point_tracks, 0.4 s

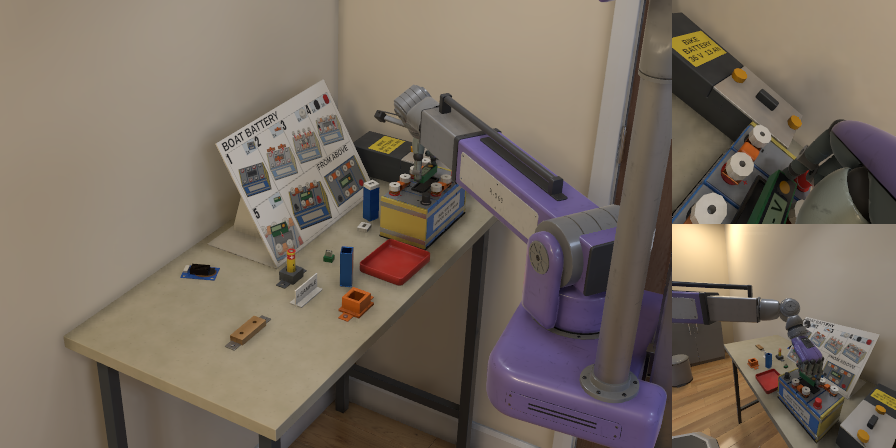R 206 -126 2392, -1 86 50, 53 -42 74, 37, tips 15 7 122, 15 84 123, 7 33 70, -8 29 64, -17 31 57. Base. Camera 1245, 0 -86 -50
0: (428.9, 118.8, 2.331)
1: (420.2, 172.1, 2.371)
2: (431.9, 162.5, 2.413)
3: (0.015, 0.007, 0.122)
4: (0.015, 0.084, 0.123)
5: (0.007, 0.033, 0.070)
6: (-0.008, 0.029, 0.064)
7: (-0.017, 0.031, 0.057)
base: (0.000, 0.000, 0.000)

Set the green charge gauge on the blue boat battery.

0: (428.7, 120.7, 2.336)
1: (421.6, 172.5, 2.381)
2: (430.3, 165.4, 2.411)
3: (0.016, 0.022, 0.120)
4: (0.015, 0.070, 0.123)
6: (-0.008, 0.029, 0.063)
7: (-0.016, 0.031, 0.057)
